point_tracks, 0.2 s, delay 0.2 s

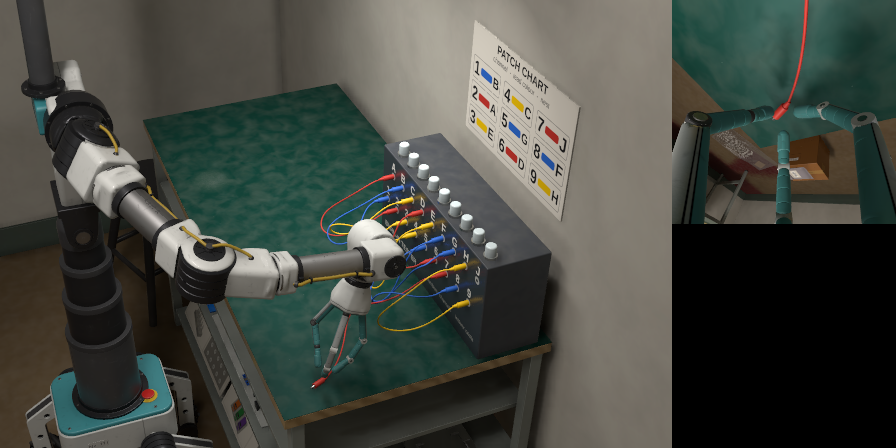R -19 297 2047, -30 90 32, 76 43 -49, 28, tips 0 -20 199, 18 10 199, -18 10 199. Base. Camera 1489, 0 -81 -59
0: (343.6, 316.6, 2.009)
1: (317.1, 361.0, 2.059)
2: (334.5, 372.7, 2.036)
3: (0.000, -0.020, 0.199)
4: (0.018, 0.010, 0.199)
5: (-0.018, 0.010, 0.199)
base: (0.000, 0.000, 0.000)

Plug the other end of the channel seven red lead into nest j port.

0: (342.5, 325.3, 2.012)
1: (315.1, 367.9, 2.065)
2: (331.3, 380.6, 2.040)
3: (0.000, -0.021, 0.200)
4: (0.017, 0.010, 0.199)
